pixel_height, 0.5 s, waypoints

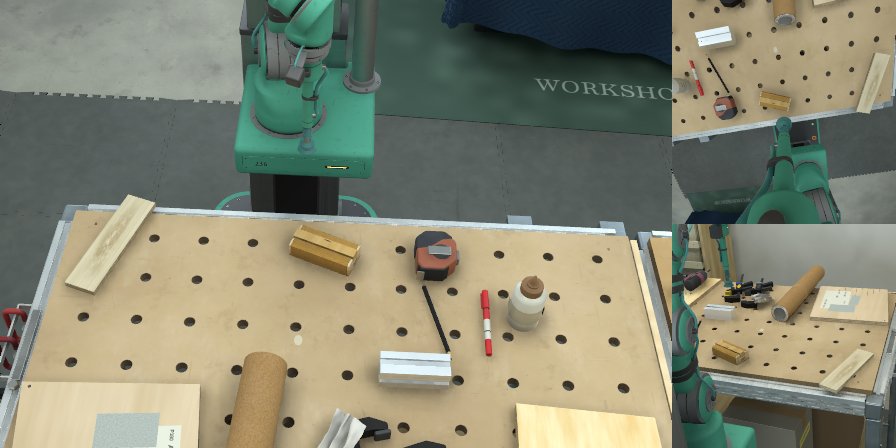R -15 1066 1104, 0 100 0, -100 0 4, 40. Camera 1339, 2 75 66, 100 -3 0

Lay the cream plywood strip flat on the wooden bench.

R206179189
